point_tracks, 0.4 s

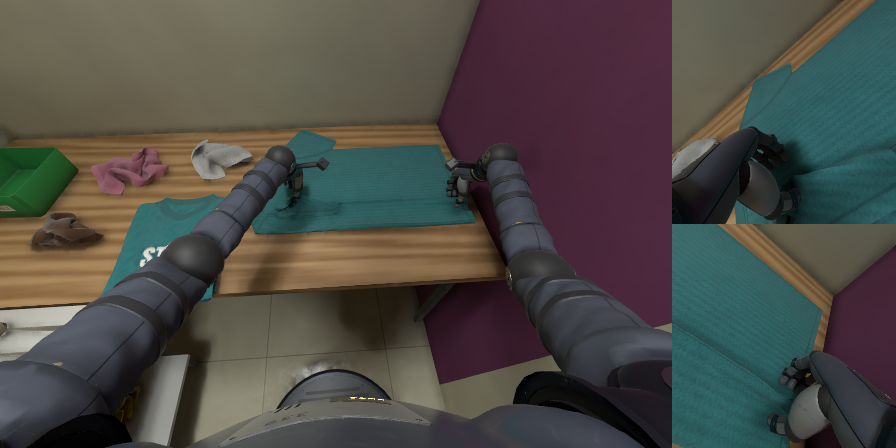R 375 -82 838, 0 74 67, 0 -67 74, 41, tips 15 19 125, 21 75 125, 4 75 125, -13 75 122, -28 76 109. L -121 -103 850, 1 65 76, 4 76 -65, 41, tips 15 -19 124, 21 -74 125, 4 -75 126, -13 -75 121, -27 -77 109. Base. Head -5 54. Camera 663, 0 -58 -81
0: (465.8, 163.5, 0.757)
1: (456.4, 203.0, 0.815)
2: (450.1, 191.5, 0.860)
3: (0.015, 0.019, 0.125)
4: (0.021, 0.075, 0.125)
5: (0.004, 0.075, 0.125)
6: (-0.013, 0.075, 0.122)
7: (-0.028, 0.076, 0.109)
10: (292.6, 159.7, 0.759)
11: (296.9, 197.4, 0.830)
12: (297.9, 184.7, 0.870)
13: (0.015, -0.019, 0.124)
14: (0.021, -0.074, 0.125)
15: (0.004, -0.075, 0.126)
16: (-0.013, -0.075, 0.121)
17: (-0.027, -0.077, 0.109)
base: (0.000, 0.000, 0.000)
head: (-0.079, 0.951)

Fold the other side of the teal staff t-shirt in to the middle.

0: (464.8, 159.9, 0.758)
1: (454.0, 198.1, 0.826)
2: (448.4, 185.8, 0.867)
4: (0.021, 0.075, 0.126)
5: (0.004, 0.075, 0.126)
6: (-0.013, 0.074, 0.122)
10: (292.2, 156.2, 0.753)
11: (296.5, 193.3, 0.829)
12: (297.5, 180.0, 0.866)
16: (-0.012, -0.075, 0.121)
